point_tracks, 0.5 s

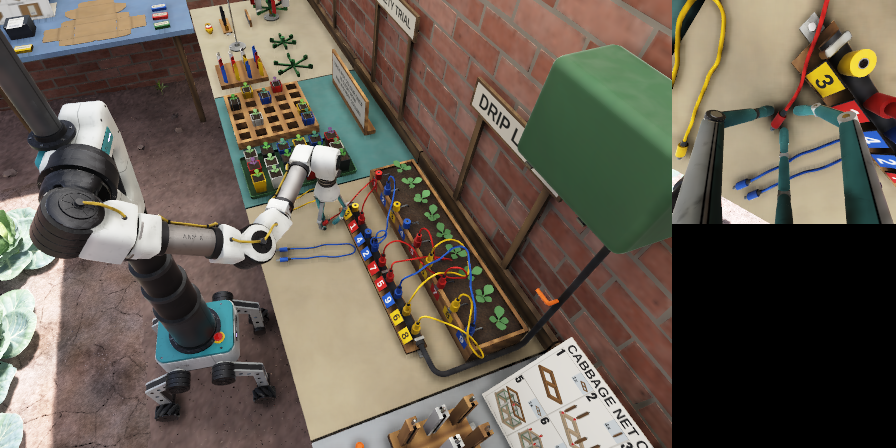R -30 -6 1454, -1 63 78, 59 63 -50, 34, tips 0 -24 199, 20 12 200, -20 12 199. Base. Camera 1156, -1 -62 -79
0: (326.2, 198.2, 1.361)
1: (322.0, 216.4, 1.468)
2: (330.9, 226.2, 1.441)
3: (0.000, -0.024, 0.199)
4: (0.020, 0.012, 0.200)
5: (-0.020, 0.012, 0.199)
base: (0.000, 0.000, 0.000)

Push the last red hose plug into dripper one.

0: (326.2, 198.4, 1.361)
1: (323.4, 218.0, 1.463)
2: (329.6, 224.8, 1.445)
3: (0.000, -0.016, 0.199)
4: (0.011, 0.007, 0.200)
5: (-0.013, 0.007, 0.199)
